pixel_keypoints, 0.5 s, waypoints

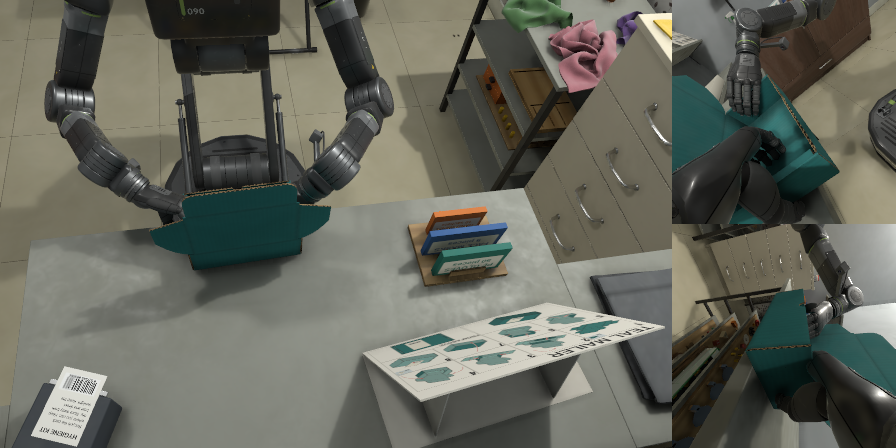R -312 39 1080, 21 94 28, 98 -22 0, 8, tips 16 46 123, 21 67 125, 4 71 125, -12 73 122, -28 77 109. L -121 -5 1140, -9 53 84, 98 -13 18, 69, tips 15 -5 124, 20 -90 125, 4 -88 125, -13 -83 122, -28 -85 109. Base. Camera 1800, 9 -51 -86

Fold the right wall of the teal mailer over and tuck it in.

R336450514347533510357530511t501513494i500495498m500497499r500498499l500500500 L450433481465480482433486485t500487500i501509501m500508501r500504500l500503500 B500500500
